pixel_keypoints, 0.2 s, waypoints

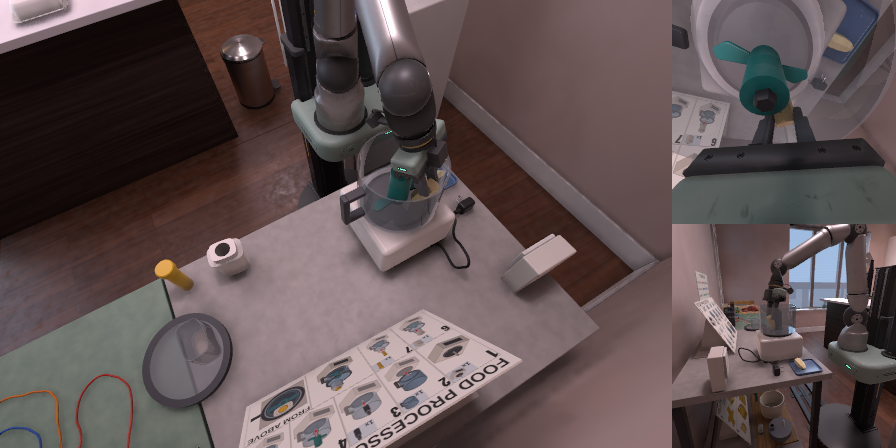R 182 -80 652, 37 53 76, 56 -78 28, 27. Base. Camera 747, -6 -48 -87

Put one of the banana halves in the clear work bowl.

R579372501582456497598421504 B500500500
